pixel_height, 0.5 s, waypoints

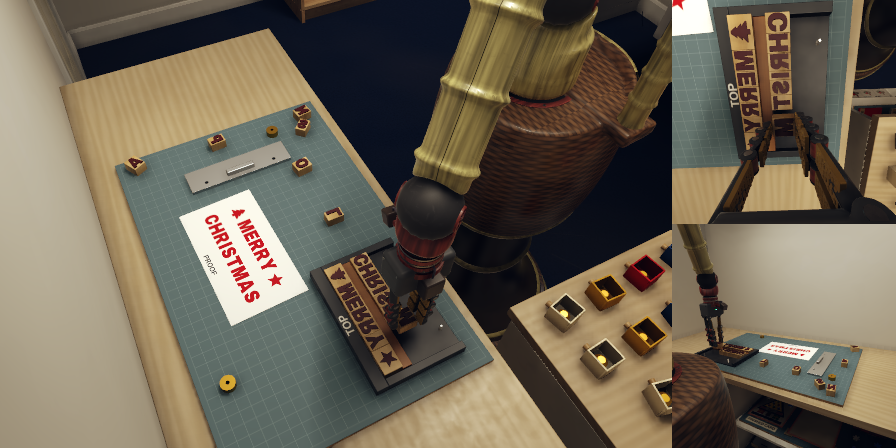R 115 807 421, 0 100 0, 89 0 45, 33. Base. Camera 887, 0 80 60, 100 0 0

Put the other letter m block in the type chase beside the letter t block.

R404312074500500500495 B500500500
